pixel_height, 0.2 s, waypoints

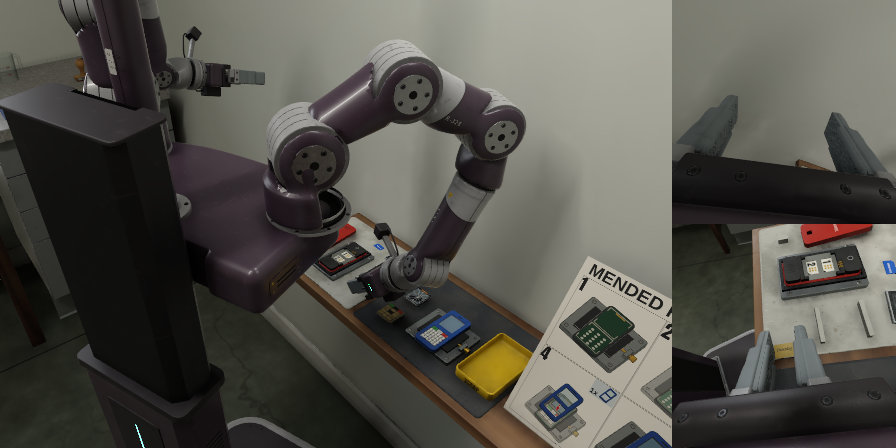R 46 766 882, -48 66 58, 76 -1 65, 24. L -213 471 1280, 75 29 60, 66 -26 -70, 94. Base. Camera 821, 0 57 82, 100 0 0

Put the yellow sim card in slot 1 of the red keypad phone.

R358275066500472500490 L246077351 B500500500
